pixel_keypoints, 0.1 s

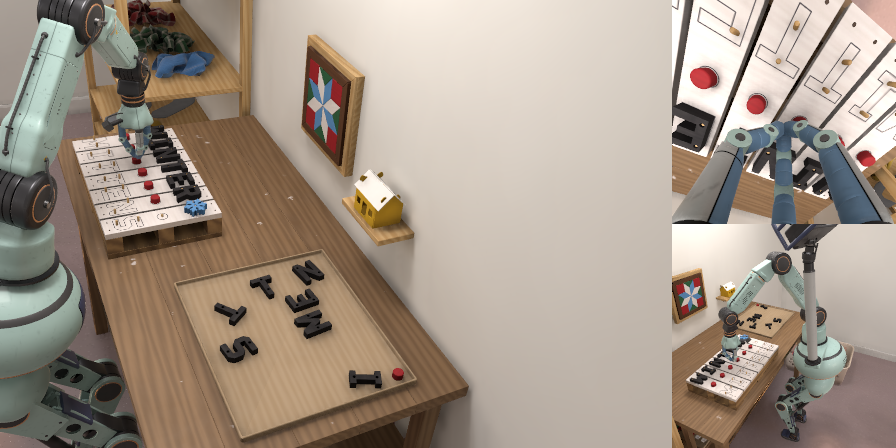R -541 -195 1823, -10 81 58, -44 -56 70, 0, tips 0 -7 147, 6 3 147, -6 3 147. Base. Camera 1077, 9 -81 -58

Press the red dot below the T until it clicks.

R302343488307407487305400490t500511494i484491490m515492490
